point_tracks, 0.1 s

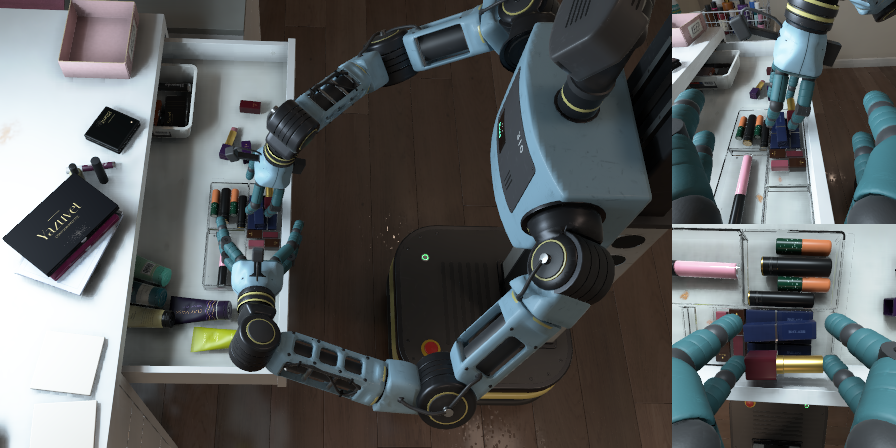R -145 -60 1413, -34 47 82, -5 -88 48, 59, tips 19 -38 131, 19 38 131, -19 39 131, -19 -39 131. L -130 14 1265, -3 -75 66, 99 4 10, 112, tips 18 66 131, 19 -66 131, -19 -66 131, -19 66 131. Camera 1978, 5 -45 -89
0: (275.9, 157.7, 1.315)
1: (258.7, 209.6, 1.394)
2: (258.8, 174.0, 1.432)
3: (0.019, -0.038, 0.131)
4: (0.019, 0.038, 0.131)
5: (-0.019, 0.039, 0.131)
6: (-0.019, -0.039, 0.131)
10: (256.0, 288.3, 1.186)
11: (297.2, 233.1, 1.272)
12: (219.7, 229.8, 1.259)
13: (0.018, 0.066, 0.131)
14: (0.019, -0.066, 0.131)
15: (-0.019, -0.066, 0.131)
16: (-0.019, 0.066, 0.131)

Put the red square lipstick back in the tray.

0: (276.0, 159.6, 1.320)
1: (258.9, 211.3, 1.400)
2: (258.9, 175.8, 1.438)
4: (0.019, 0.037, 0.131)
5: (-0.019, 0.032, 0.131)
6: (-0.019, -0.032, 0.131)
10: (256.1, 288.2, 1.186)
11: (297.3, 233.0, 1.272)
12: (219.8, 229.7, 1.259)
13: (0.018, 0.065, 0.131)
